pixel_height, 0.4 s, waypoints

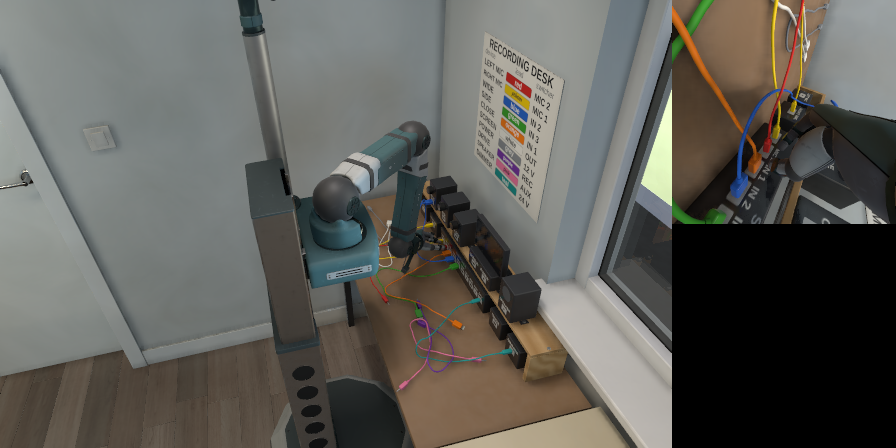R 262 1151 1361, 87 47 14, -20 7 98, 7, tips 15 31 124, 15 63 125, 6 44 72. Base. Camera 1219, -5 60 80, 100 9 0

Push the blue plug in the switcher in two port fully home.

R435246078491498502493t501503499i501496499m500500502 B500500500
